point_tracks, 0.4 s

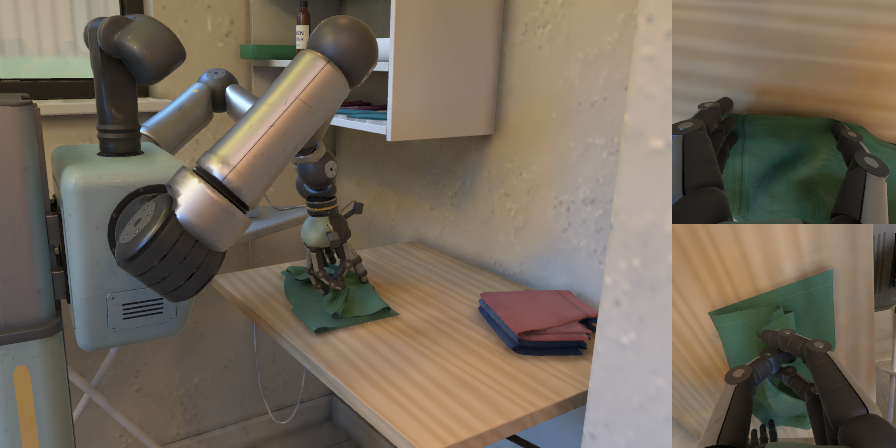R -9 118 1226, 11 95 28, -95 18 -25, 0, tips 0 2 141, 23 -14 138, 0 15 152, -23 -14 139. L 25 101 1437, 31 80 51, 54 29 -79, 112, tips 0 66 145, 23 -64 146, 0 -64 146, -23 -64 147. Camera 499, 1 -97 -26
0: (323.4, 224.8, 1.192)
1: (335.2, 281.5, 1.229)
2: (325.5, 283.6, 1.224)
3: (0.000, 0.002, 0.141)
4: (0.023, -0.014, 0.138)
5: (0.000, 0.015, 0.152)
6: (-0.023, -0.014, 0.139)
10: (329.4, 225.0, 1.376)
11: (362.1, 276.8, 1.385)
12: (330.6, 257.2, 1.489)
13: (0.000, 0.066, 0.145)
14: (0.023, -0.064, 0.146)
15: (0.000, -0.064, 0.146)
16: (-0.023, -0.064, 0.147)

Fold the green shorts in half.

0: (306.0, 231.6, 1.168)
1: (327.7, 285.0, 1.212)
2: (318.3, 288.9, 1.206)
3: (0.000, 0.022, 0.127)
4: (0.023, -0.015, 0.138)
5: (0.000, -0.018, 0.136)
6: (-0.023, -0.015, 0.138)
10: (329.6, 225.3, 1.376)
11: (362.1, 277.0, 1.385)
12: (330.7, 257.4, 1.489)
13: (0.000, 0.065, 0.145)
16: (-0.023, -0.065, 0.146)
